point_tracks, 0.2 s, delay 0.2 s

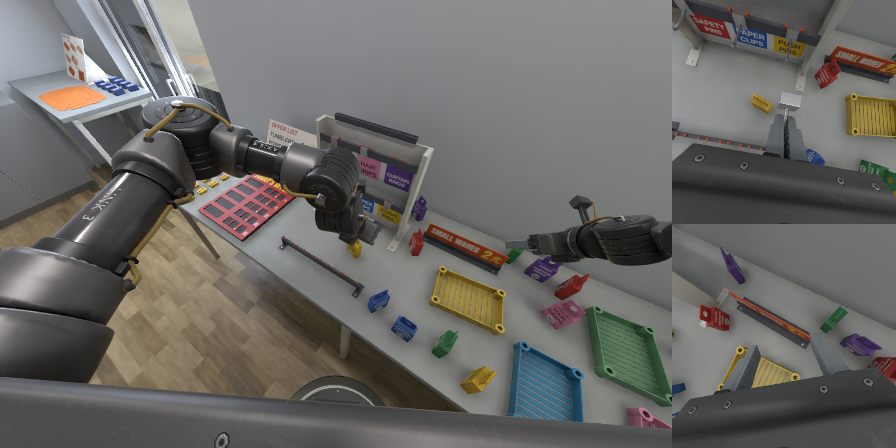R 507 51 604, -7 11 99, 99 -10 9, 69. L 74 21 608, 32 19 93, 82 43 -37, 4. Base. Camera 691, 0 -65 -76
0: (573.2, 240.6, 0.485)
1: (507.7, 243.7, 0.601)
2: (538.1, 240.2, 0.608)
10: (351.0, 222.3, 0.497)
11: (366.1, 232.7, 0.604)
12: (358.5, 228.8, 0.613)
base: (0.000, 0.000, 0.000)

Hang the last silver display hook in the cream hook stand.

0: (586.0, 249.0, 0.511)
1: (530.8, 245.2, 0.638)
2: (567.9, 255.2, 0.615)
10: (370.4, 169.9, 0.474)
11: (381.9, 190.1, 0.582)
12: (375.0, 187.3, 0.589)
